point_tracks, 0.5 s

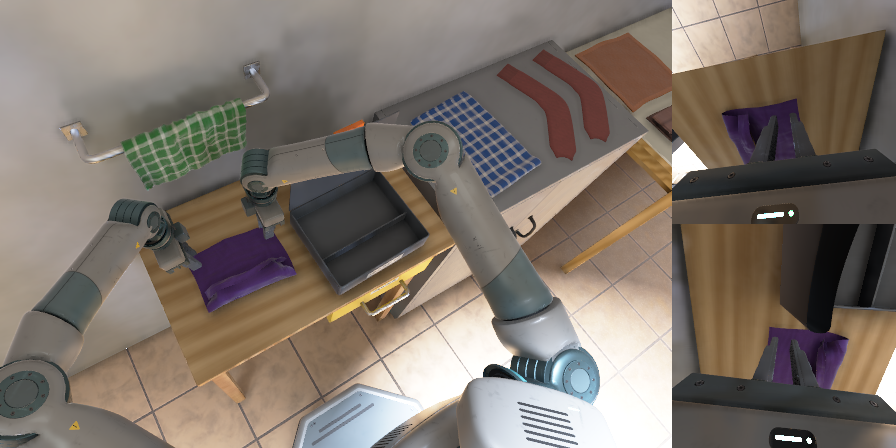R -175 12 1111, -9 45 89, 47 80 -36, 23. L -340 84 1055, 11 36 93, -47 -80 36, 23. Base. Camera 1054, 9 -46 -89
0: (262.3, 204.0, 1.004)
1: (261.4, 220.8, 1.118)
2: (268.5, 234.6, 1.103)
10: (168.6, 242.4, 0.944)
11: (188.4, 251.0, 1.063)
12: (194.9, 266.0, 1.047)
base: (0.000, 0.000, 0.000)

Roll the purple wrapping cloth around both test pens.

0: (261.4, 206.6, 1.046)
1: (260.4, 222.6, 1.160)
2: (267.3, 236.0, 1.144)
10: (170.5, 243.9, 0.983)
11: (189.4, 252.0, 1.102)
12: (195.7, 266.4, 1.086)
